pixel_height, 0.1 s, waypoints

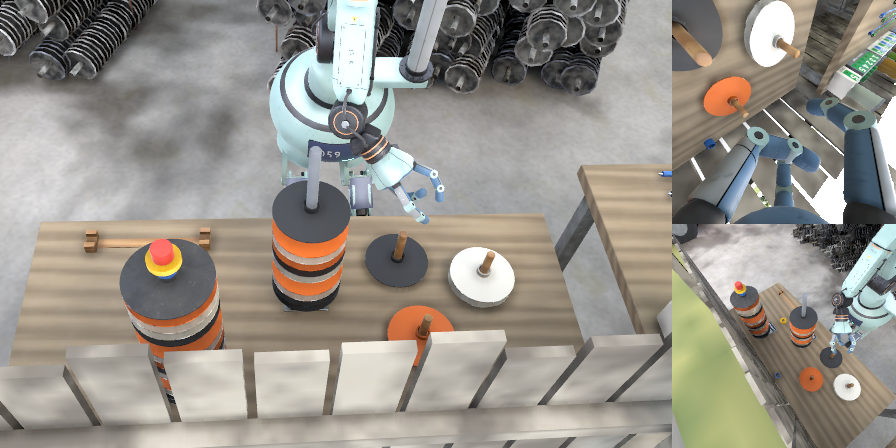R 259 1097 860, 68 61 -41, 52 -79 -32, 53, tips 0 28 102, 33 18 147, -33 19 147. Base. Camera 1335, 6 80 59, 100 -7 0

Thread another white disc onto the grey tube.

R432216217500500500501t500500499i501499501m499500500 B500500500
